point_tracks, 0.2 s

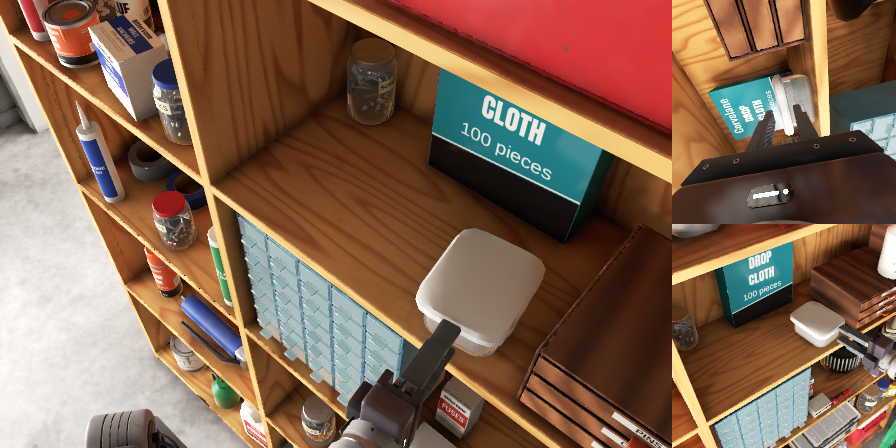R 124 137 755, 57 -59 57, -2 68 73, 33. Camera 2027, -2 -64 -77
0: (388.0, 421.9, 0.687)
1: (446.4, 329.3, 0.735)
2: (439.7, 354.4, 0.774)

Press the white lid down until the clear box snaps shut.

0: (382.0, 396.6, 0.656)
1: (449.1, 320.4, 0.719)
2: (445.4, 331.3, 0.733)
